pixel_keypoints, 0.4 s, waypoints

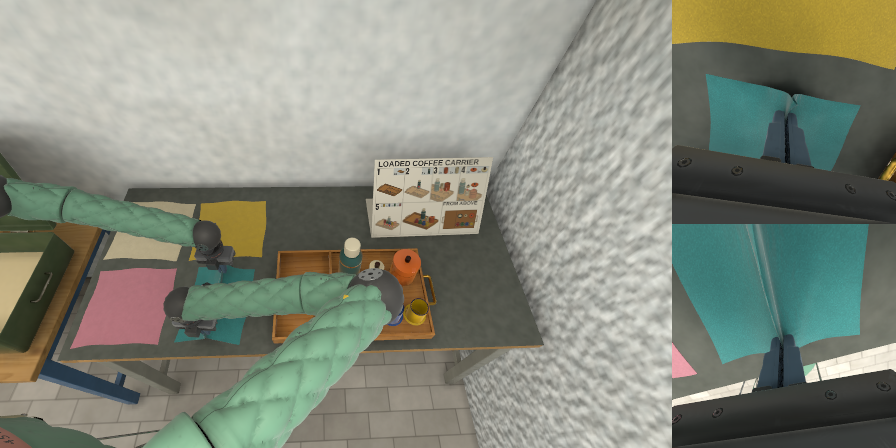R -397 324 1028, -3 58 82, 100 6 0, 2. L -386 154 1149, -3 58 82, 100 6 0, 2. Base. Camera 1902, 3 -58 -82

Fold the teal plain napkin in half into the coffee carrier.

R352625452359647456371649456 L372525458385555462380554461 B500500500
